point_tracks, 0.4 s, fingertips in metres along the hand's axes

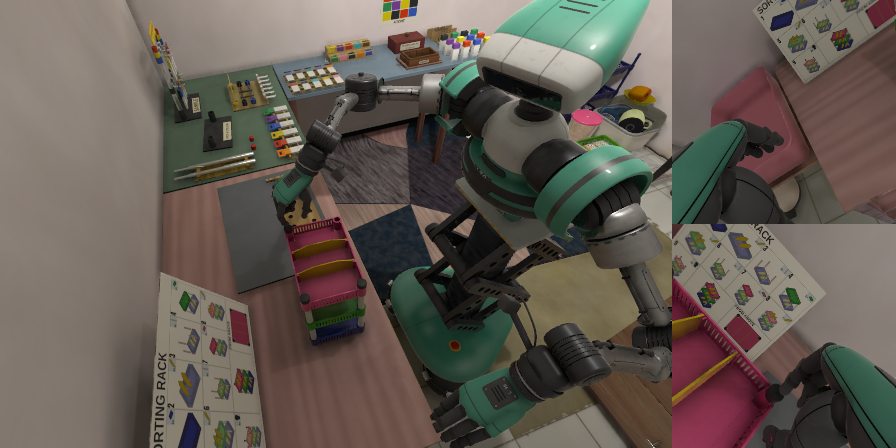R -104 -14 862, 4 65 76, -86 40 -31, 21, tips 15 22 124, 15 72 126, 7 43 72, -10 41 63, -21 40 56. L 230 321 598, 4 65 76, 94 -28 19, 96, tips 15 12 123, 21 -106 124, 4 -106 125, -13 -107 122, -28 -104 102. Base. Camera 907, -4 -65 -76
0: (287.5, 182.2, 0.771)
1: (301.3, 214.2, 0.868)
2: (286.9, 220.6, 0.855)
3 thumb: (0.015, 0.022, 0.124)
4 index: (0.015, 0.072, 0.126)
5 middle: (0.007, 0.043, 0.072)
6 ring: (-0.010, 0.041, 0.063)
7 little: (-0.021, 0.040, 0.056)
10: (485.8, 386.2, 0.506)
11: (493.5, 392.8, 0.609)
12: (436.5, 418.4, 0.587)
13 thumb: (0.015, 0.012, 0.123)
14 index: (0.021, -0.106, 0.124)
15 middle: (0.004, -0.106, 0.125)
16 ring: (-0.013, -0.107, 0.122)
17 little: (-0.028, -0.104, 0.102)
base: (0.000, 0.000, 0.000)

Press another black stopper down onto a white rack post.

0: (289.4, 186.9, 0.784)
1: (303.0, 217.8, 0.881)
2: (288.7, 224.2, 0.869)
3 thumb: (0.015, 0.021, 0.124)
4 index: (0.014, 0.073, 0.126)
5 middle: (0.007, 0.043, 0.074)
6 ring: (-0.010, 0.041, 0.065)
7 little: (-0.021, 0.040, 0.058)
10: (485.7, 386.4, 0.506)
11: (493.5, 393.0, 0.609)
12: (436.4, 418.5, 0.587)
